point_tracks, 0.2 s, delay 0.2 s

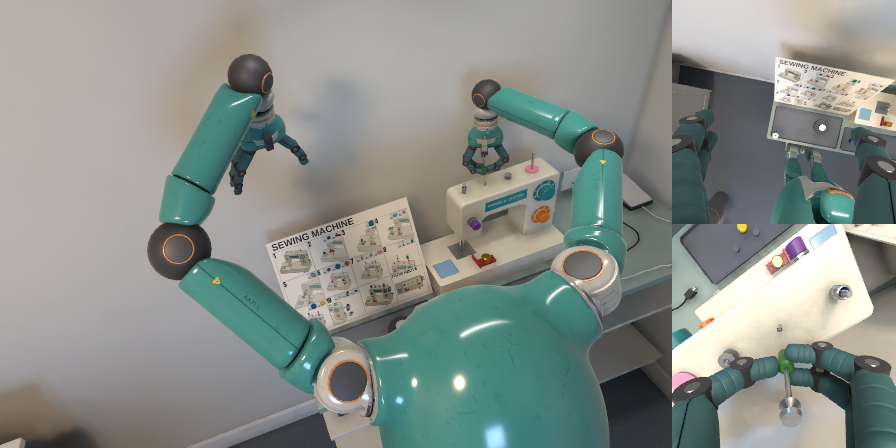R 414 -147 1333, 18 74 65, -96 -1 27, 4, tips 0 -12 129, 12 9 130, -12 8 130. L -135 -107 971, 2 57 82, 89 -38 24, 126, tips 0 75 145, 12 -74 147, -12 -74 147. Base. Camera 1136, -17 -74 -65
0: (484.4, 133.2, 1.255)
1: (487.7, 170.2, 1.330)
2: (478.9, 170.4, 1.336)
3: (0.000, -0.012, 0.129)
4: (0.012, 0.009, 0.130)
5: (-0.012, 0.008, 0.130)
10: (259.9, 127.4, 0.872)
11: (301.5, 158.0, 0.989)
12: (235.0, 183.5, 0.954)
13: (0.000, 0.075, 0.145)
14: (0.012, -0.074, 0.147)
15: (-0.012, -0.074, 0.147)
base: (0.000, 0.000, 0.000)

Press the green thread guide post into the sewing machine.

0: (486.1, 135.2, 1.250)
1: (487.8, 172.6, 1.325)
2: (480.2, 172.6, 1.330)
3: (0.000, -0.010, 0.127)
4: (0.012, 0.005, 0.128)
5: (-0.012, 0.006, 0.129)
